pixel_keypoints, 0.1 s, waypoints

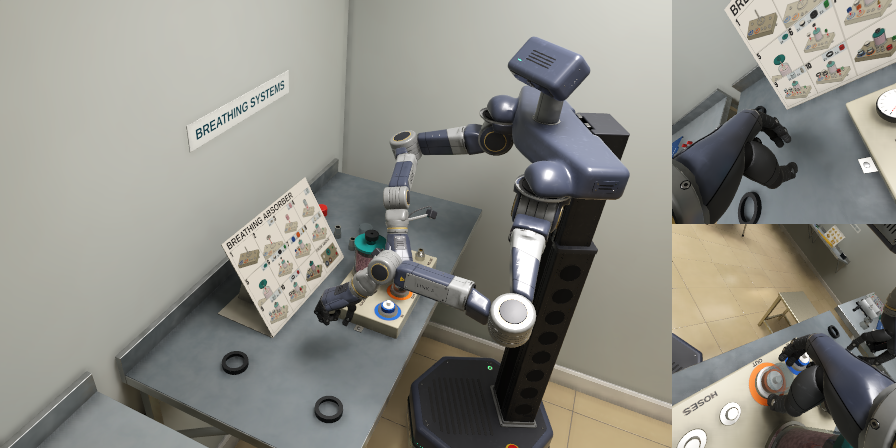R 191 160 1589, -2 83 56, 6 56 -83, 53, tips 15 13 124, 24 81 125, 6 81 125, -9 41 66, -22 40 59. L 1 249 1418, -3 83 56, 98 13 -15, 31, tips 15 -24 124, 24 -70 125, 7 -70 125, -10 -40 66, -22 -39 60. Base. Camera 1928, 3 -83 -56

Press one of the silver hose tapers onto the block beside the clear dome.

R569510487563551486567572490t500500500i500500500m500499500r500500500l500500500 L502562502511618502489612502t500500500i500500500m500500500r500500500l501500499 B500500500
